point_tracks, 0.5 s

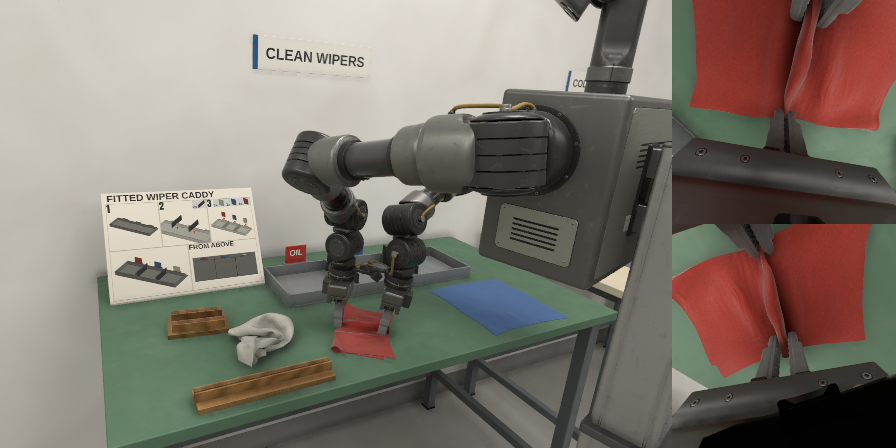R 117 259 1152, -23 92 31, 20 -27 94, 13. L 6 247 1171, -7 96 28, -21 26 -94, 3. Base. Camera 583, 6 -96 -28
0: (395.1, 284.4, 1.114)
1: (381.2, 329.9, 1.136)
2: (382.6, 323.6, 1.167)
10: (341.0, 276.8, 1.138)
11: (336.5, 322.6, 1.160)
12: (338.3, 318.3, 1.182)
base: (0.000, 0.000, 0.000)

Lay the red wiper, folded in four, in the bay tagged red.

0: (395.7, 280.0, 1.112)
1: (381.9, 325.2, 1.137)
2: (383.0, 320.1, 1.162)
10: (340.6, 271.5, 1.134)
11: (336.3, 317.3, 1.158)
12: (337.9, 313.7, 1.177)
